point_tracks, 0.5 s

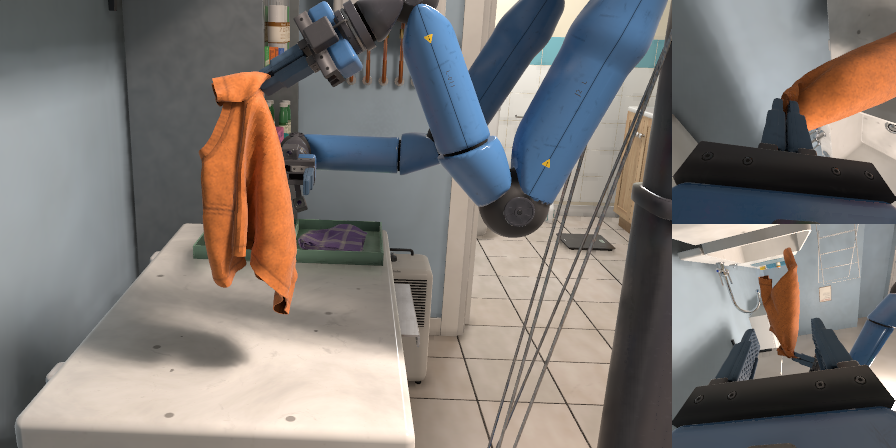R -91 -70 1225, -4 37 -93, 100 3 -3, 66. L -93 -196 935, -86 48 17, 44 87 -20, 6. Base. Camera 502, 2 -96 -29
0: (290.8, 164.6, 1.337)
1: (260.4, 183.2, 1.226)
2: (307.9, 184.7, 1.224)
10: (342.4, 34.4, 0.914)
11: (270.9, 88.4, 0.932)
12: (262.7, 72.4, 0.937)
base: (0.000, 0.000, 0.000)

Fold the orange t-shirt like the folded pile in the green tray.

0: (290.9, 164.6, 1.337)
1: (260.5, 183.2, 1.226)
2: (308.0, 184.7, 1.224)
10: (342.8, 33.7, 0.914)
11: (269.6, 85.6, 0.928)
12: (264.7, 73.8, 0.941)
